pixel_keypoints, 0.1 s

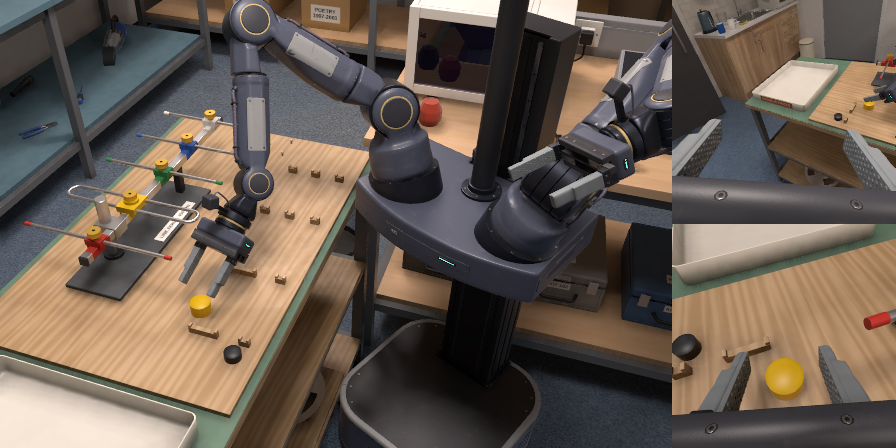R -265 116 1288, -45 88 -17, -83 -35 43, 61. L 291 -58 964, -90 43 -6, -24 -37 90, 110. Base. Camera 972, 1 -78 -62

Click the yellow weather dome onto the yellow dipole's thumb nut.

R393513502379606501348582501 B500500500
